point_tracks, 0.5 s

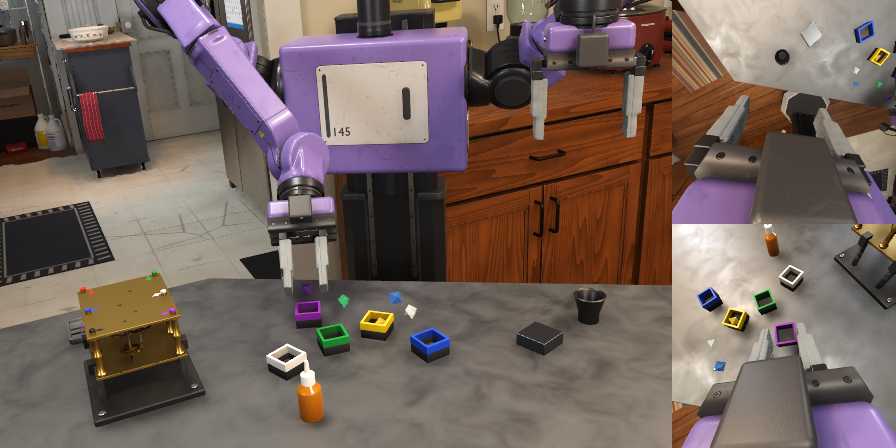R -41 80 943, 7 86 -50, -100 8 -1, 37. L 302 -118 842, 8 93 36, -98 0 20, 94. Camera 459, -8 -93 -36
0: (300.4, 207.0, 1.003)
1: (325.5, 279.9, 0.943)
2: (284.1, 283.3, 0.942)
10: (587.9, 24.0, 0.799)
11: (533.9, 127.2, 0.853)
12: (632.3, 124.4, 0.830)

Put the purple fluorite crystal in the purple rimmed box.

0: (304.8, 164.1, 0.987)
1: (322.6, 247.9, 0.980)
2: (289.0, 248.3, 0.977)
10: (587.9, 23.7, 0.799)
11: (534.0, 126.8, 0.854)
12: (632.3, 124.0, 0.831)
